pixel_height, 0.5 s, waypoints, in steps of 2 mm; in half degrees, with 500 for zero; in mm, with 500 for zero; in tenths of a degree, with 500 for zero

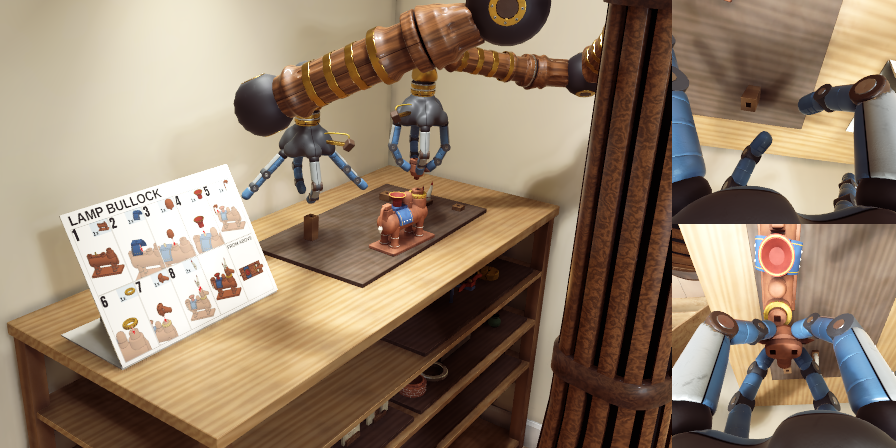R 218 592 1880, 0 100 1, -9 -1 100, 35, tips 0 -27 177, 26 0 177, 1 28 178, -28 -1 178. L -56 643 1774, 0 100 0, 32 0 -95, 53, tips 0 36 166, 144 0 159, 0 -36 166, -146 0 158. Base. Camera 1654, 1 37 93, 100 -2 0

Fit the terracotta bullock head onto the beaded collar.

R418171524499500499485t500504499i492499497m497491495r510504496 L305195505500500500501i503500497m500499500r500500500 B500500500
